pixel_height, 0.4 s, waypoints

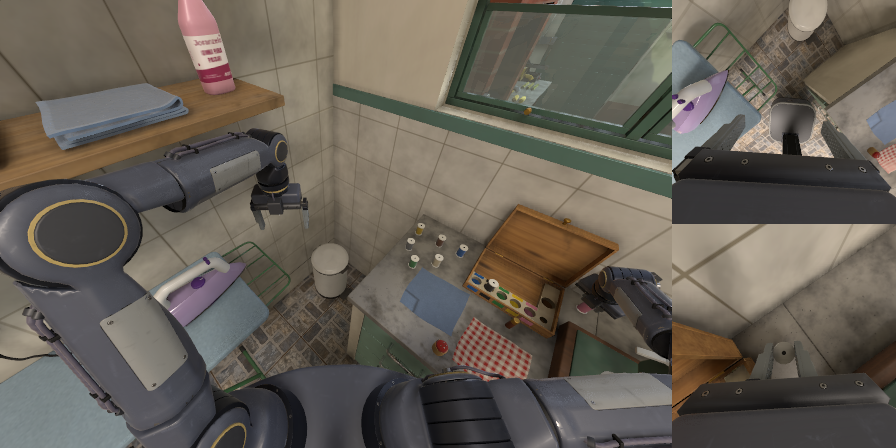R 802 681 301, 48 87 14, 29 0 -96, 28. L -143 447 423, 0 100 0, 100 0 4, 110. Base. Camera 741, 0 73 69, 100 0 0

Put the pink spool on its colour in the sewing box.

R588297103500517500472 L283223294500500500500 B501500500
